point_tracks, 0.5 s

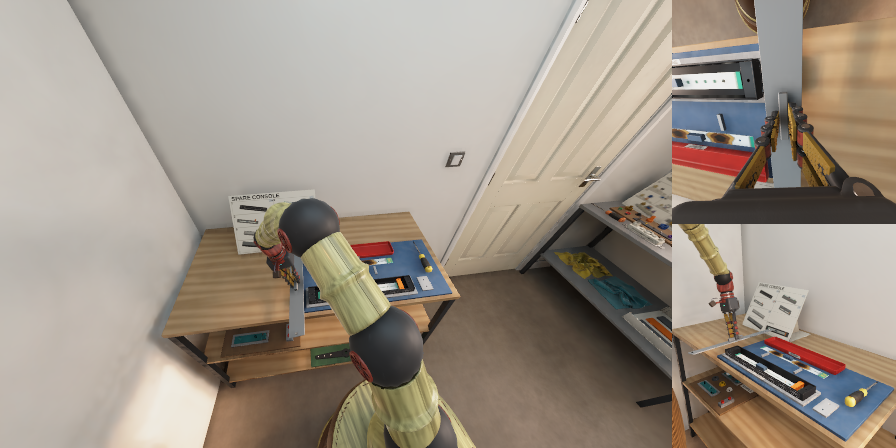R -178 241 961, 23 70 68, -96 26 6, 13. Camera 900, 0 -74 -67
0: (282.7, 262.9, 0.880)
1: (297.2, 278.2, 0.960)
2: (289.9, 280.1, 0.963)

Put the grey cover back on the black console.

0: (306.7, 256.5, 0.862)
1: (315.5, 276.4, 0.932)
2: (311.2, 275.5, 0.939)
